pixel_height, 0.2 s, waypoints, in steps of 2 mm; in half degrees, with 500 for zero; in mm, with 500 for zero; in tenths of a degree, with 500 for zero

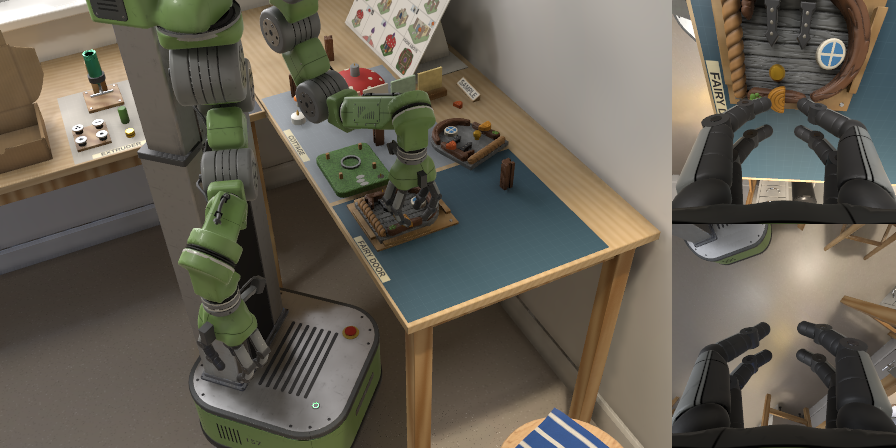R -239 1027 806, 0 100 0, 81 0 -58, 29, tips 18 -22 146, 18 23 147, -18 23 146, -18 -23 146. L 84 1086 1230, 0 100 0, 90 0 43, 28, tips 19 22 147, 18 -22 147, -18 -21 147, -18 21 147. Base. Camera 1915, -5 67 74, 100 7 0

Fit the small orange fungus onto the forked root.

R237362444500500500501t500500500i500500500m500499500r500500500 L427196420500472500500t500500500i500501500m500500500r500500500 B500500500
